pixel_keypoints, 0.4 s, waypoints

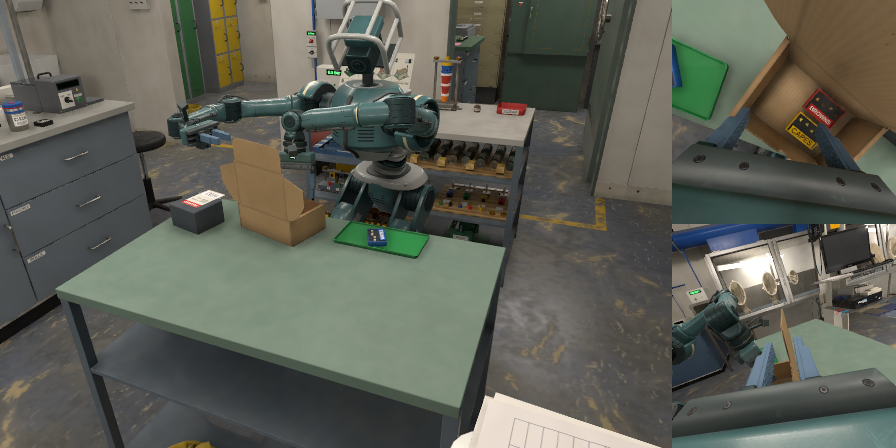R -326 -243 1445, 77 27 -57, -63 40 -66, 28. L -119 -90 1488, -1 97 24, -97 -7 22, 91. Base. Camera 706, -3 -89 -45

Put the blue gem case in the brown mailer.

R360361500 L474400468461467451498458487 B500500500
